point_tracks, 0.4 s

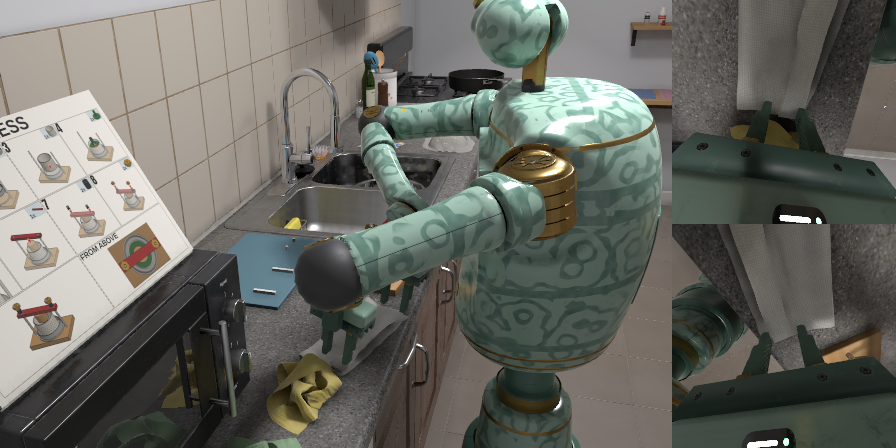R 124 164 1376, -10 87 47, -82 -34 46, 37. L 2 238 1210, -11 88 47, 82 35 -45, 35. Base. Camera 726, -4 -92 -39
0: (401.9, 252.3, 1.319)
1: (405.1, 305.9, 1.363)
2: (382.1, 295.3, 1.389)
10: (343.9, 297.9, 1.154)
11: (348.3, 357.2, 1.198)
12: (324.2, 344.5, 1.222)
base: (0.000, 0.000, 0.000)

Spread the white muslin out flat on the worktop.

0: (390.4, 247.8, 1.321)
1: (394.3, 300.5, 1.364)
2: (382.2, 296.3, 1.379)
10: (337.7, 288.9, 1.168)
11: (342.8, 347.0, 1.210)
12: (330.1, 341.8, 1.225)
